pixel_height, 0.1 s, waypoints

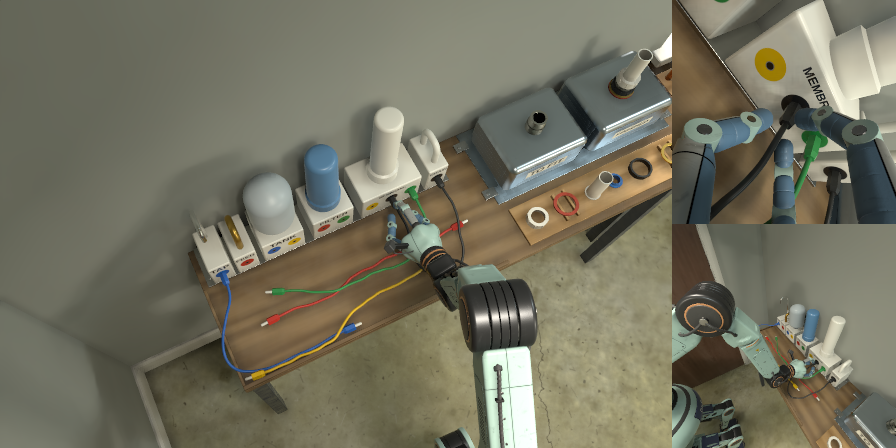R 138 1354 557, -40 39 83, 69 -46 56, 24, tips 0 -20 146, 16 10 147, -18 10 146. Base. Camera 1414, 0 93 36, 100 1 0

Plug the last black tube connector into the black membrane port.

R401214086500500500501t500500500i500500500m500500500 B500500500
